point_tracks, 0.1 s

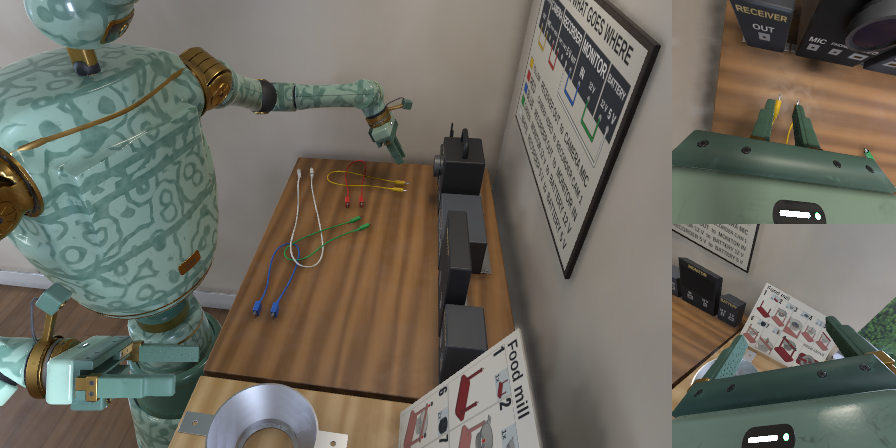R -185 168 547, 100 3 8, 8 0 -100, 110. L 186 -196 1361, 49 75 45, -22 60 -76, 26. Base. Camera 1632, -3 -78 -62
0: (70.3, 365.7, 0.537)
1: (189.8, 351.4, 0.611)
2: (160.4, 385.7, 0.482)
10: (380.5, 121.2, 1.308)
11: (397.9, 159.9, 1.344)
12: (399.8, 152.1, 1.379)
base: (0.000, 0.000, 0.000)

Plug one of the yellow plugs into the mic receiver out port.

0: (70.0, 366.0, 0.537)
1: (189.6, 351.7, 0.611)
2: (160.1, 386.0, 0.482)
10: (381.3, 130.8, 1.333)
11: (398.5, 168.6, 1.368)
12: (400.7, 160.6, 1.403)
